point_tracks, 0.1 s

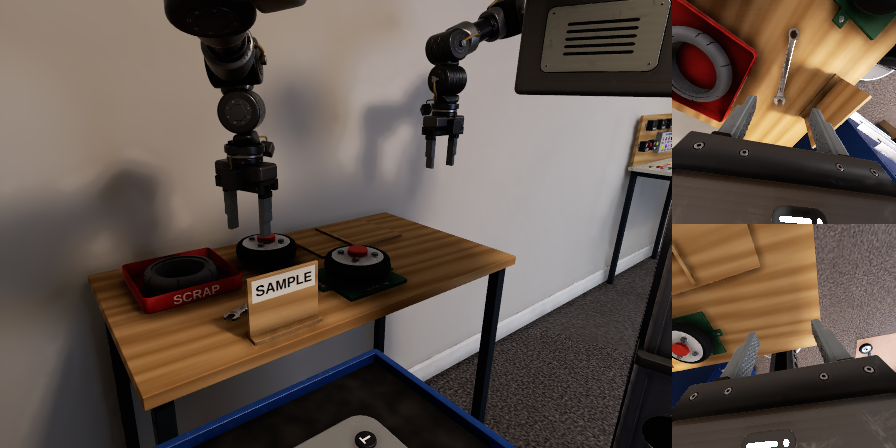R 278 -165 1146, -1 95 30, 80 -17 57, 70. L -163 3 804, -1 95 32, 84 18 -51, 70. Base. Camera 1255, 1 -95 -30
0: (443.2, 114.9, 1.109)
1: (427.8, 162.8, 1.120)
2: (450.3, 159.7, 1.172)
10: (244.3, 161.0, 0.766)
11: (266.2, 229.3, 0.781)
12: (230.4, 220.6, 0.826)
base: (0.000, 0.000, 0.000)

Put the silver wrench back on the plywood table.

0: (443.1, 115.0, 1.109)
1: (427.6, 162.9, 1.120)
2: (450.1, 159.8, 1.171)
10: (243.9, 157.7, 0.764)
11: (265.9, 226.2, 0.778)
12: (230.1, 218.0, 0.824)
